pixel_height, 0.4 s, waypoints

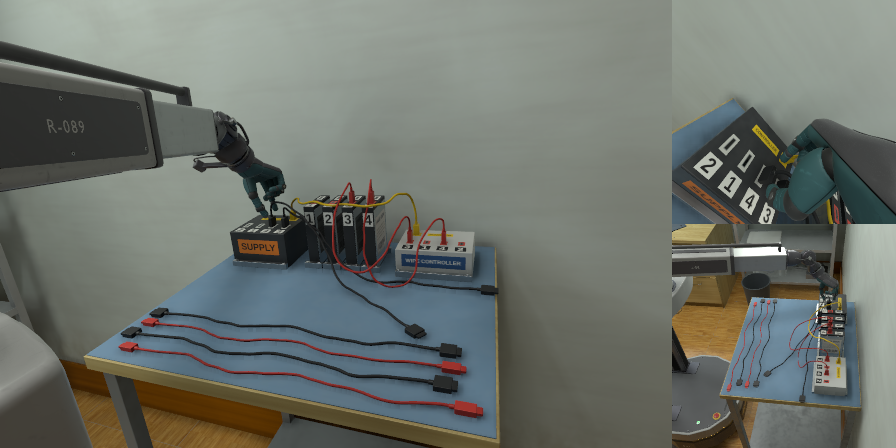R -186 255 936, 22 97 -8, 35 0 94, 16, tips 15 23 122, 15 72 123, 6 36 86, -9 31 79, -19 32 71. Base. Camera 386, -3 31 95, 100 9 0

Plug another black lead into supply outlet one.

R254191177499500497484t502519495i502483497m500499497r500499497l501500498 B500500500
